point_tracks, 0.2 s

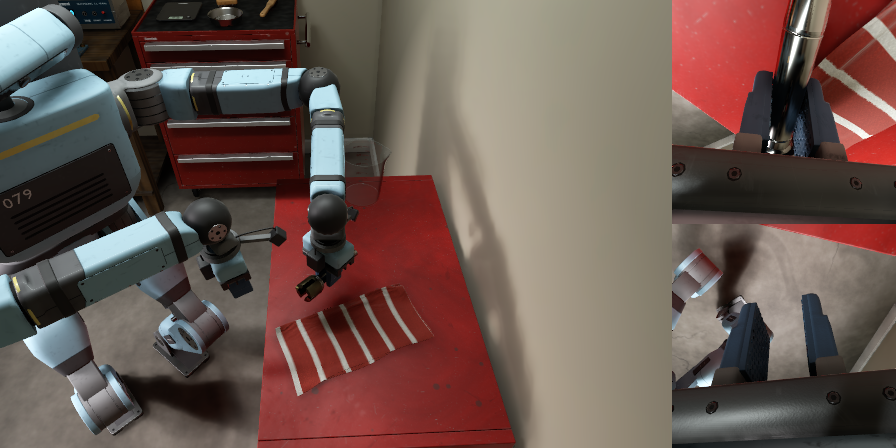R -185 111 868, 14 67 73, 42 63 -65, 28. L -16 106 965, 0 71 70, 76 46 -46, 20. Camera 826, 0 -71 -70
0: (217.3, 241.0, 0.780)
1: (234.5, 272.3, 0.884)
2: (241.5, 290.3, 0.852)
10: (327.0, 233.4, 0.881)
11: (334.6, 277.7, 0.956)
12: (320.5, 268.2, 0.974)

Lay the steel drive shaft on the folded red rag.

0: (217.1, 240.6, 0.780)
1: (234.3, 272.0, 0.883)
2: (241.3, 290.1, 0.852)
10: (334.2, 245.5, 0.854)
11: (337.1, 288.5, 0.932)
12: (330.8, 282.6, 0.943)
